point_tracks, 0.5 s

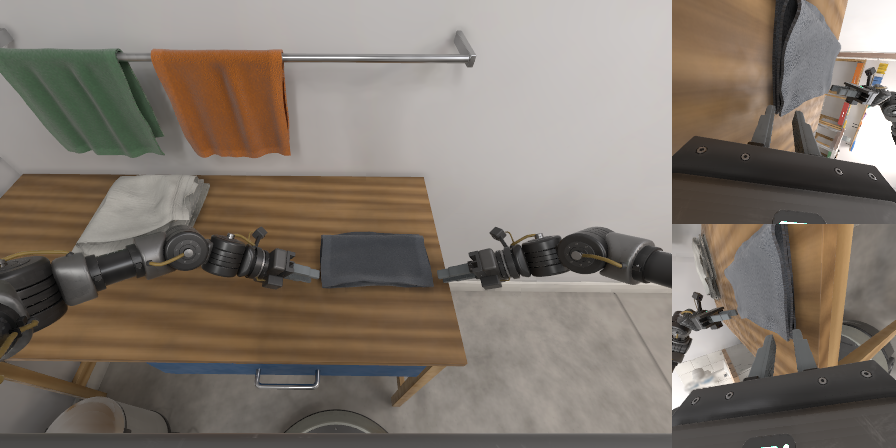R 263 125 736, -81 29 52, 59 39 71, 25. L -62 125 737, 81 29 52, 59 -38 -71, 26. Base. Head 0 52. Camera 1520, 0 -61 -79
0: (498.4, 264.2, 0.674)
1: (441.2, 272.4, 0.720)
2: (447.5, 277.4, 0.752)
10: (262.9, 264.0, 0.675)
11: (314.4, 272.4, 0.720)
12: (304.3, 277.4, 0.753)
base: (0.000, 0.000, 0.000)
head: (0.001, 0.909)

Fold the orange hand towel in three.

0: (516.4, 256.5, 0.641)
1: (454.8, 263.8, 0.692)
2: (461.5, 268.4, 0.726)
10: (249.6, 255.8, 0.643)
11: (304.1, 263.9, 0.692)
12: (293.2, 268.3, 0.727)
